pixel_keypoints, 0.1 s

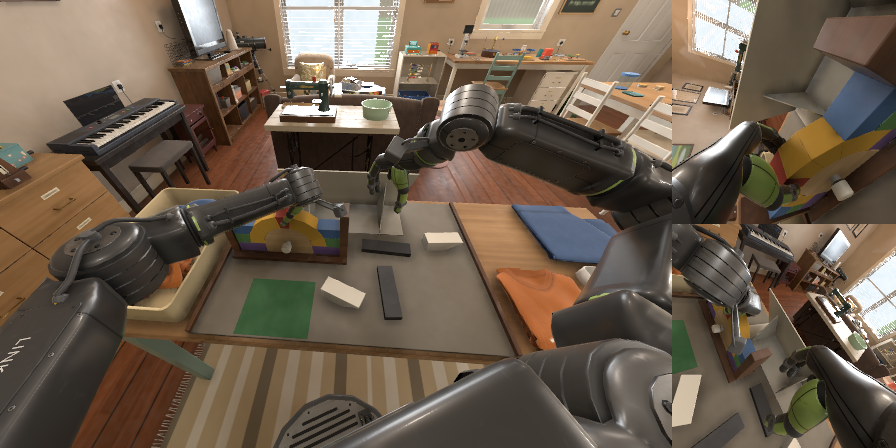R 111 -59 497, 1 71 70, -50 -61 62, 63, tips 15 8 124, 24 85 126, 6 86 126, -10 40 66, -21 40 59. L -142 -25 644, -50 59 64, -8 70 -71, 40, tips 15 -18 124, 23 -73 125, 6 -73 125, -10 -42 56, -22 -41 51. Base. Head -20 45. Camera 1388, 0 -71 -71

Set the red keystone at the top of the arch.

R558382501562475496537444504t499499500i500500500m500500500l500501500 L467442501448498496453474505t500504500i500497500m500497500r500500501l501501501 B500500500
